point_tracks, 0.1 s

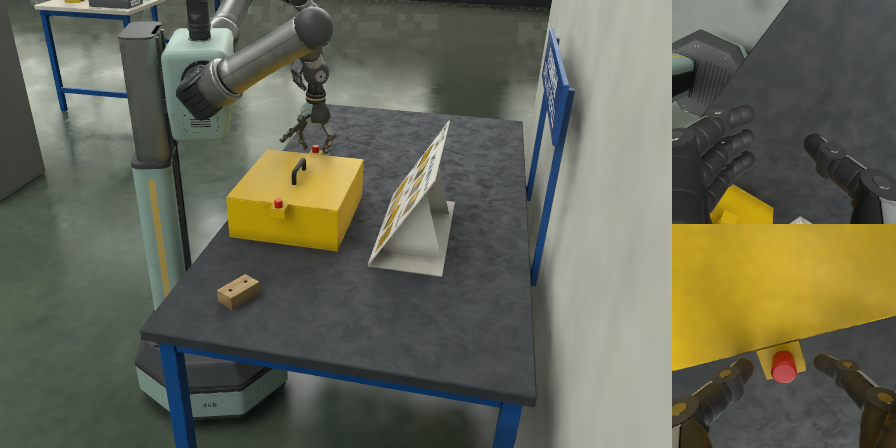R -65 -241 1976, -3 86 52, -91 -23 33, 51, tips 0 -35 145, 23 102 130, 0 33 147, -23 102 130. L -88 -492 2224, 0 88 48, 91 -20 36, 41, tips 0 26 145, 23 -33 146, 0 -32 147, -23 -33 147. Base. Camera 912, 1 -87 -49
0: (314.7, 108.5, 1.914)
1: (324.5, 147.5, 1.965)
2: (303.9, 143.1, 1.988)
3: (0.000, -0.035, 0.145)
4: (0.023, 0.102, 0.130)
5: (0.000, 0.033, 0.147)
6: (-0.023, 0.102, 0.130)
10: (309.1, 47.4, 2.166)
11: (317.7, 81.1, 2.235)
12: (301.6, 83.2, 2.213)
13: (0.000, 0.026, 0.145)
14: (0.023, -0.033, 0.146)
15: (0.000, -0.032, 0.147)
16: (-0.023, -0.033, 0.147)
base: (0.000, 0.000, 0.000)

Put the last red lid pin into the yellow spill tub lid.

0: (314.7, 104.6, 1.908)
1: (327.5, 144.3, 1.955)
2: (301.0, 138.8, 1.985)
3: (0.000, -0.046, 0.145)
5: (0.000, 0.045, 0.147)
10: (309.0, 47.4, 2.166)
11: (317.8, 81.1, 2.235)
12: (301.5, 83.2, 2.213)
15: (0.000, -0.033, 0.147)
